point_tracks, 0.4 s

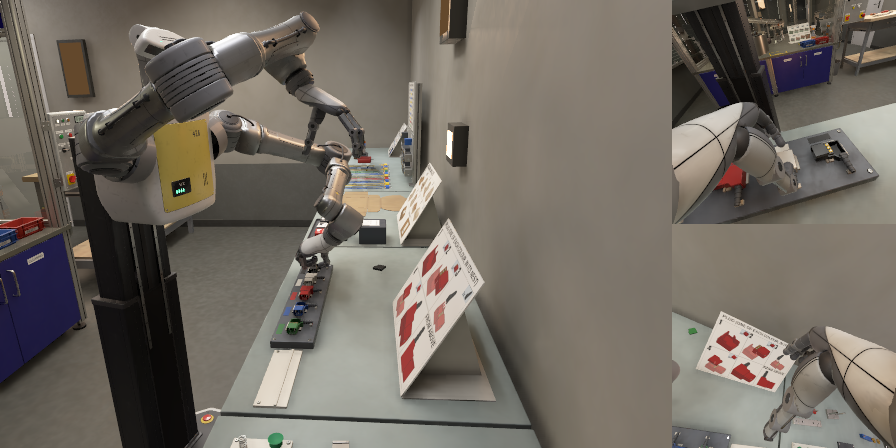R -8 -167 1009, 2 95 30, 95 7 -31, 104, tips 9 -10 133, 25 112 135, 7 113 135, -11 113 131. L -70 134 1431, 2 74 67, 100 -2 -1, 14, tips 16 -30 124, 17 -74 125, 7 -47 80, -11 -43 71. Base. Camera 1475, -3 -95 -30
0: (329.9, 94.0, 0.973)
1: (306.0, 148.6, 1.028)
2: (357.7, 149.8, 0.989)
3: (0.009, -0.010, 0.133)
4: (0.025, 0.112, 0.135)
5: (0.007, 0.113, 0.135)
6: (-0.011, 0.113, 0.131)
10: (310.8, 238.0, 1.350)
11: (318.4, 264.8, 1.431)
12: (307.7, 265.0, 1.431)
13: (0.016, -0.030, 0.124)
14: (0.017, -0.074, 0.125)
15: (0.007, -0.047, 0.080)
16: (-0.011, -0.043, 0.071)
base: (0.000, 0.000, 0.000)

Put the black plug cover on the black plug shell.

0: (330.1, 94.0, 0.974)
1: (306.3, 148.6, 1.030)
2: (357.9, 149.7, 0.991)
10: (338.5, 229.8, 1.392)
11: (335.6, 256.1, 1.476)
12: (325.3, 258.9, 1.454)
13: (0.015, -0.025, 0.122)
14: (0.017, -0.077, 0.123)
16: (-0.011, -0.043, 0.072)
